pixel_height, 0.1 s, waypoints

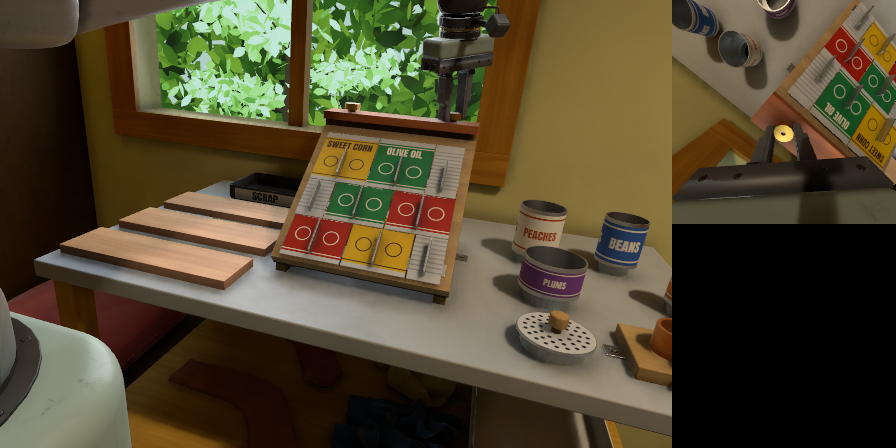R 206 77 803, 10 98 16, -87 16 -46, 26. Base. Camera 326, 2 34 94, 100 -6 0

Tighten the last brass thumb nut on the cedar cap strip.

R453110250508573511474 B500500500
